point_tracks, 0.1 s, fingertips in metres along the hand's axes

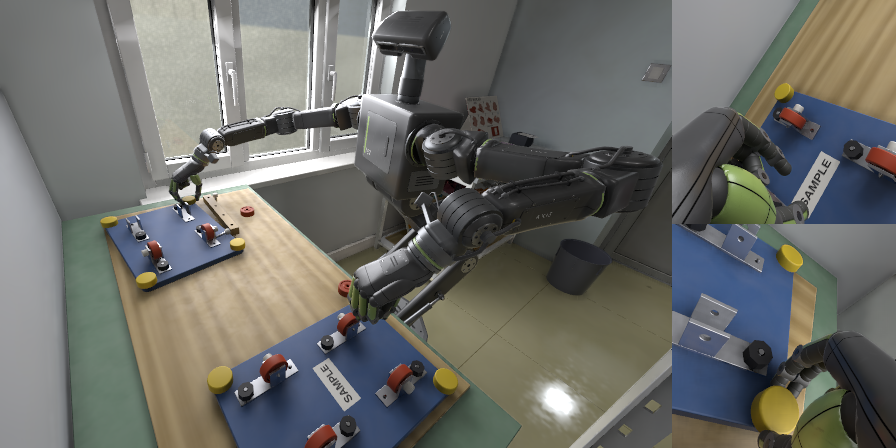R -520 -90 1071, -9 85 51, -87 18 -46, 34, tips 15 22 124, 24 71 125, 7 71 125, -10 43 56, -22 42 51. L 60 150 511, -8 85 52, 99 -1 16, 14, tips 15 -26 124, 15 -67 125, 6 -44 74, -9 -40 66, -21 -39 59. Base. Camera 565, 8 -85 -52
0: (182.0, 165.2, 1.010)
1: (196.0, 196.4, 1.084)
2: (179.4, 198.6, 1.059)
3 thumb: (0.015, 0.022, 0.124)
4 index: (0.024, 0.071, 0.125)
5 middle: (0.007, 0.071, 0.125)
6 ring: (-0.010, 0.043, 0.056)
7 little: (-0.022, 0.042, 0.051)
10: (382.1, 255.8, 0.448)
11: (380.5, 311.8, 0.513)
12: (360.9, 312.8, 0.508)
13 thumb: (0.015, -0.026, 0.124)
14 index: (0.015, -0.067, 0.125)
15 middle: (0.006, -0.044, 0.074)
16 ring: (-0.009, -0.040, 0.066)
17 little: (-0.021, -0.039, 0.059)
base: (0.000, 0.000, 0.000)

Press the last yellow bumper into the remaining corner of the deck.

0: (182.1, 165.2, 1.010)
1: (193.7, 196.7, 1.080)
2: (181.8, 198.3, 1.062)
3 thumb: (0.018, 0.052, 0.114)
4 index: (0.022, 0.056, 0.121)
5 middle: (0.006, 0.055, 0.119)
6 ring: (-0.011, 0.043, 0.055)
10: (382.1, 255.7, 0.448)
11: (380.5, 311.8, 0.513)
12: (360.8, 312.8, 0.508)
15 middle: (0.006, -0.043, 0.074)
17 little: (-0.021, -0.039, 0.060)
